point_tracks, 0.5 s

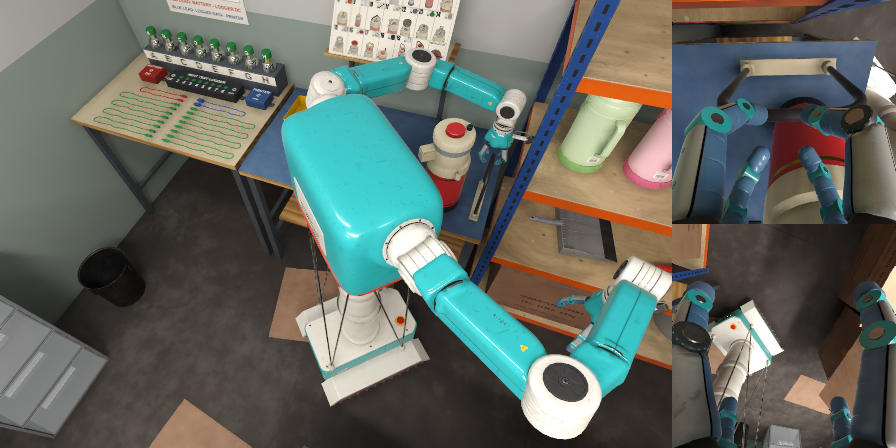R 558 223 910, 8 57 81, -76 57 -33, 126, tips 0 -72 124, 72 0 123, 0 73 123, -73 0 123. L 514 -221 1364, 6 56 83, 36 76 -54, 40, tips 0 27 123, 26 0 123, 0 -27 123, -26 0 123. Base. Camera 2019, -6 -56 -82
0: (615.2, 301.8, 0.812)
1: (607.3, 303.8, 0.933)
2: (570.3, 346.8, 0.886)
3: (0.000, -0.072, 0.124)
4: (0.072, 0.000, 0.123)
5: (0.000, 0.073, 0.123)
6: (-0.073, 0.000, 0.123)
10: (501.2, 128.7, 1.265)
11: (496.4, 162.2, 1.348)
12: (486.1, 150.0, 1.381)
13: (0.000, 0.027, 0.123)
14: (0.026, 0.000, 0.123)
15: (0.000, -0.027, 0.123)
16: (-0.026, 0.000, 0.123)
base: (0.000, 0.000, 0.000)

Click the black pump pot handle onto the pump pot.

0: (615.1, 301.8, 0.812)
1: (607.3, 303.8, 0.933)
2: (570.2, 346.8, 0.886)
4: (0.073, 0.000, 0.123)
5: (0.000, 0.073, 0.124)
10: (501.7, 132.7, 1.267)
11: (496.7, 166.0, 1.350)
12: (486.3, 153.6, 1.383)
15: (0.000, -0.026, 0.123)
16: (-0.027, 0.000, 0.123)
